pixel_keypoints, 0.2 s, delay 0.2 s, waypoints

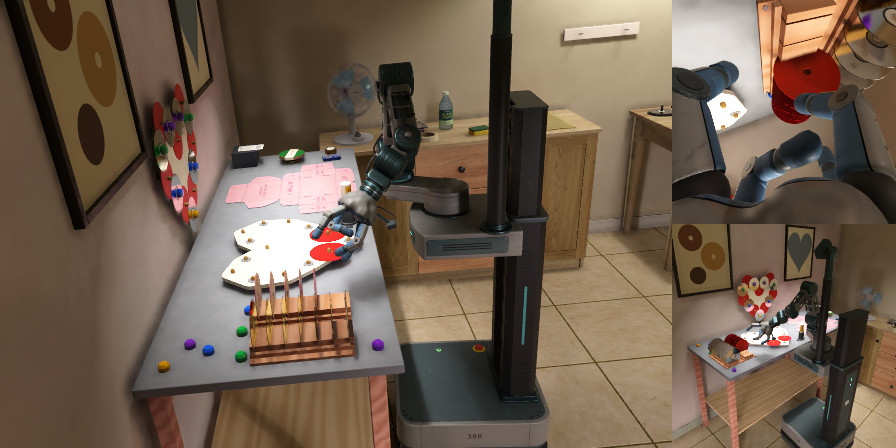R -10 55 1469, -58 81 -6, -49 -41 -77, 130, tips 0 -75 157, 29 0 157, 0 74 157, 24 0 98. Base. Camera 793, -9 -91 -41

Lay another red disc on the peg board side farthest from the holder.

R523523471494581481485565453t500500500i499500500m500500500r500500500 B500500500
